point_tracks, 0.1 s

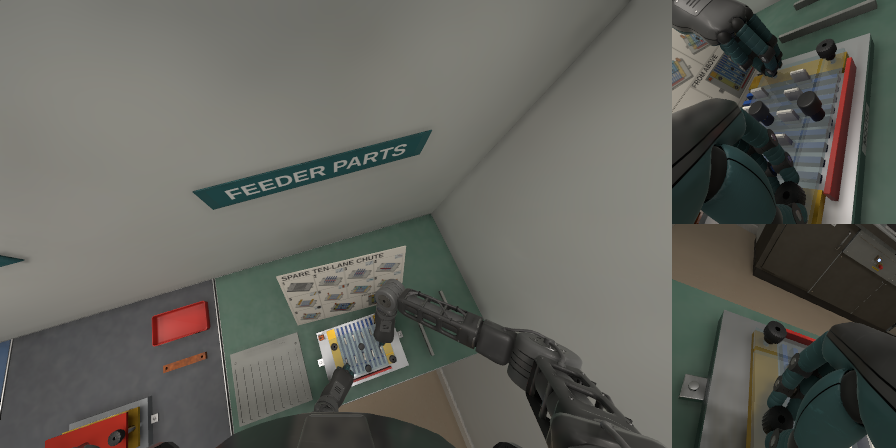R 170 383 853, 0 37 93, -10 93 -37, 15, tips 14 33 124, 25 63 125, 6 63 125, -10 40 59. L 21 525 798, -1 35 94, -58 76 -29, 15, tips 18 -33 124, 23 -63 125, 5 -62 125, -10 -41 60. Base. Head 0 69. Camera 992, 0 -36 -93
0: (388.7, 330.1, 0.741)
1: (381.8, 323.0, 0.859)
2: (381.6, 333.5, 0.846)
3: (0.014, 0.033, 0.124)
4: (0.025, 0.063, 0.125)
5: (0.006, 0.063, 0.125)
6: (-0.010, 0.040, 0.059)
10: (342.7, 388.1, 0.686)
11: (338.4, 382.1, 0.793)
12: (344.1, 372.4, 0.803)
13: (0.018, -0.033, 0.124)
14: (0.023, -0.063, 0.125)
15: (0.005, -0.062, 0.125)
16: (-0.010, -0.041, 0.060)
base: (0.000, 0.000, 0.000)
head: (0.000, 1.200)

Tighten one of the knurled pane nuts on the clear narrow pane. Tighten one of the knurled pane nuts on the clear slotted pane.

0: (389.4, 330.5, 0.740)
1: (383.4, 325.6, 0.855)
2: (381.1, 331.0, 0.849)
3: (0.020, 0.064, 0.110)
4: (0.021, 0.046, 0.119)
5: (0.005, 0.048, 0.118)
6: (-0.010, 0.041, 0.057)
10: (342.6, 388.0, 0.685)
11: (338.8, 379.2, 0.795)
12: (343.9, 375.4, 0.799)
13: (0.018, -0.063, 0.110)
14: (0.021, -0.047, 0.119)
15: (0.005, -0.046, 0.118)
16: (-0.010, -0.042, 0.058)
head: (0.002, 1.198)
